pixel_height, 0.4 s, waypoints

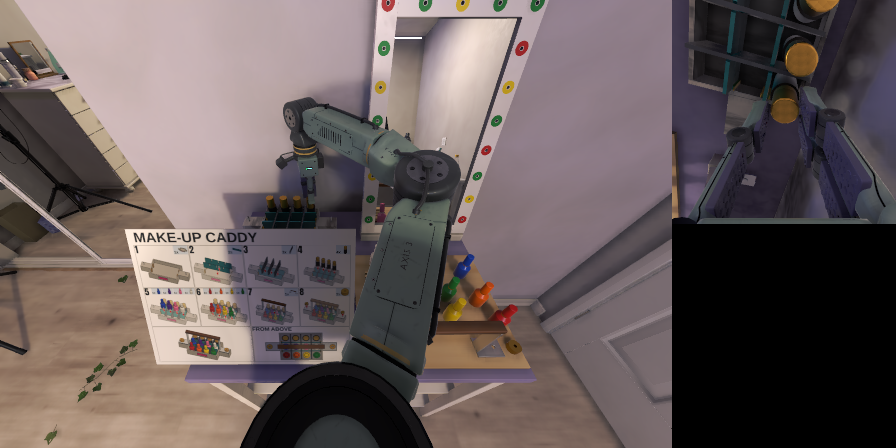R -82 436 583, 1 100 -1, -25 1 97, 27. Base. Camera 555, 0 70 72, 100 0 0

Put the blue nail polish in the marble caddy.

R320185178501500501499 B500500500
